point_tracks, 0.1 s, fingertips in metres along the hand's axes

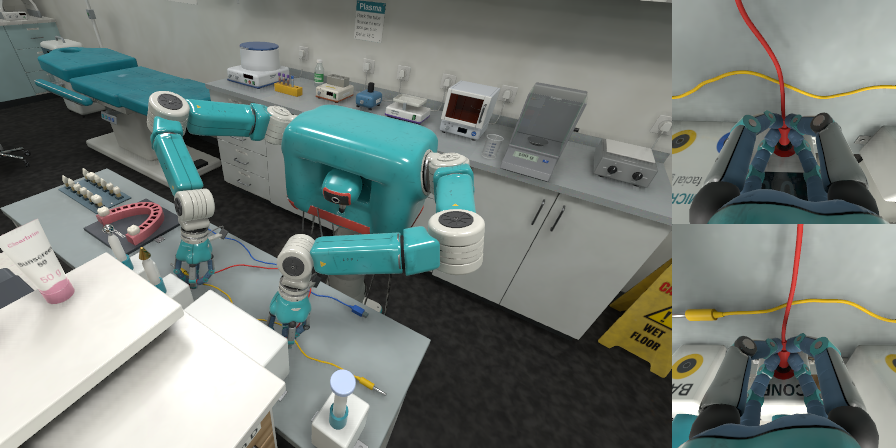R -358 144 848, -18 88 44, 23 47 -85, 11, tips 0 -11 121, 11 0 121, 0 14 123, -14 0 123. L -109 249 733, -18 87 45, 95 4 30, 11, tips 0 11 122, 9 0 122, 0 -14 123, -15 0 124. Base. Camera 695, 5 -79 -61
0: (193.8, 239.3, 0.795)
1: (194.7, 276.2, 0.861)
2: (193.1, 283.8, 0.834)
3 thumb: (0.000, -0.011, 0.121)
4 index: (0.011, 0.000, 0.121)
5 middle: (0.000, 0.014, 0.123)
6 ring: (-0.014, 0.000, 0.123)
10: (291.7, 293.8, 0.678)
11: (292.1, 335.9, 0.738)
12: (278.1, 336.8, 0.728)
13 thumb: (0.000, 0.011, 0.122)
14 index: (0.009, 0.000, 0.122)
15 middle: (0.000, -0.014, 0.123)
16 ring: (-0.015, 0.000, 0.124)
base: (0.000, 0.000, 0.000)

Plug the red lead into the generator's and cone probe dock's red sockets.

0: (191.3, 241.8, 0.792)
1: (188.9, 282.0, 0.845)
2: (187.8, 286.5, 0.828)
3 thumb: (0.000, 0.001, 0.114)
4 index: (-0.007, 0.000, 0.110)
5 middle: (0.000, -0.008, 0.109)
6 ring: (0.008, 0.000, 0.110)
10: (287.6, 298.7, 0.669)
11: (285.1, 341.4, 0.725)
12: (275.8, 342.0, 0.719)
13 thumb: (0.000, -0.002, 0.115)
14 index: (-0.011, 0.000, 0.109)
15 middle: (0.000, 0.009, 0.109)
16 ring: (0.009, 0.000, 0.110)
